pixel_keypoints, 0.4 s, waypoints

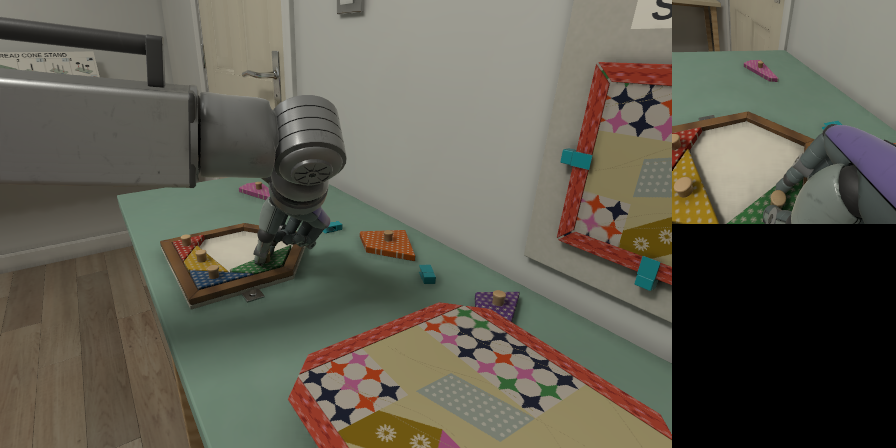R -97 39 581, -45 80 41, 29 -31 91, 0, tips 16 35 122, 16 64 123, 7 33 78, -8 30 70, -18 30 62. Base. Camera 299, 0 -92 -40

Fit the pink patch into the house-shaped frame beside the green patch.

R462383493423502486432492501t500492500i499505501m500501505r499501503l500501506 B500500500
